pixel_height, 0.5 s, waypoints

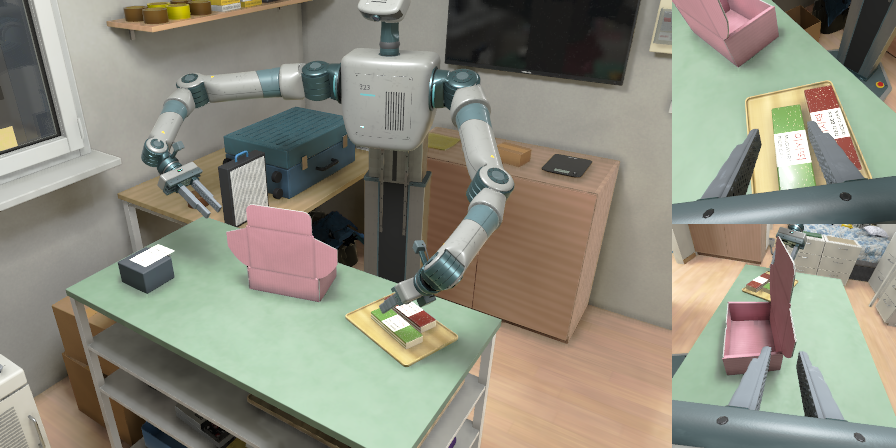R -381 771 1545, 70 53 -48, -57 0 -82, 35. L 140 905 1250, -35 75 56, 85 0 52, 63. Base. Camera 1000, -1 47 88, 100 2 0

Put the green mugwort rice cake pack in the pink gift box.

R211209228500500500500 L391312054498499498500 B500500500
